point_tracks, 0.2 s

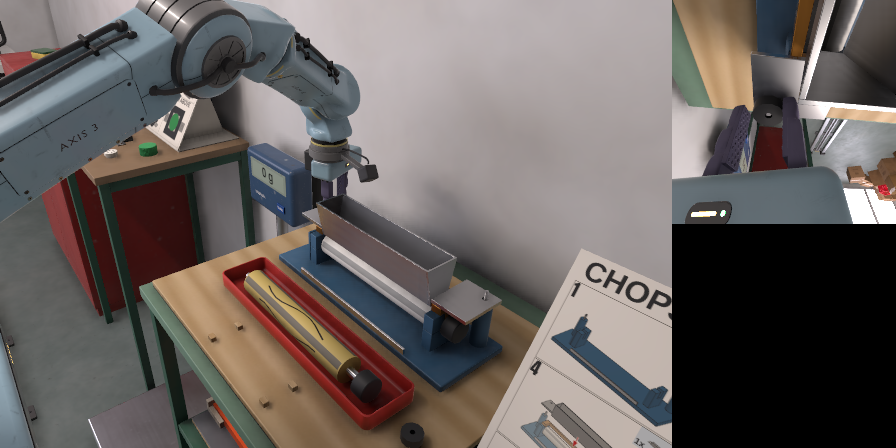R -12 -39 928, 0 87 49, -55 41 -73, 35. Base. Camera 533, 1 -87 -49
0: (328.3, 137.5, 0.869)
1: (336.9, 195.6, 0.948)
2: (319.9, 207.0, 0.907)
base: (0.000, 0.000, 0.000)

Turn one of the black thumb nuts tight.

0: (328.9, 137.4, 0.870)
1: (332.2, 199.0, 0.935)
2: (325.9, 203.1, 0.921)
